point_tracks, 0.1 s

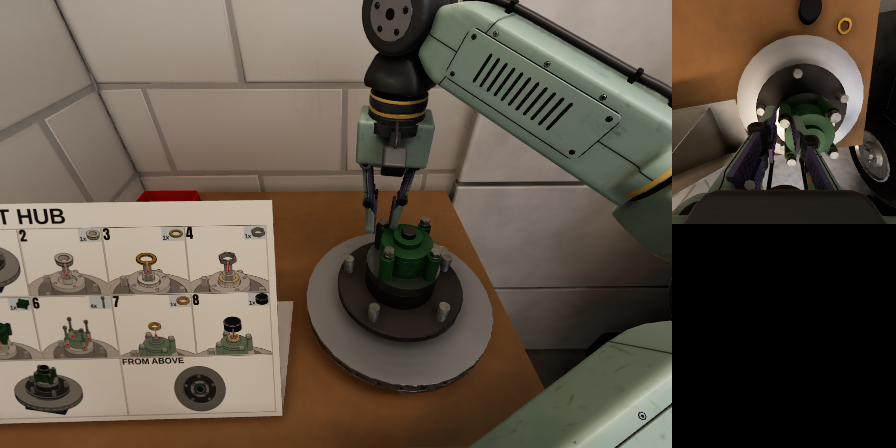R 68 -12 451, 0 76 65, 99 10 -11, 19. Base. Camera 489, 0 -76 -65
0: (392.4, 136.0, 0.374)
1: (368.8, 213.1, 0.453)
2: (395.7, 215.7, 0.449)
base: (0.000, 0.000, 0.000)

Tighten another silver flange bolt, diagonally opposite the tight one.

0: (392.6, 135.9, 0.374)
1: (370.1, 217.2, 0.446)
2: (394.4, 211.8, 0.456)
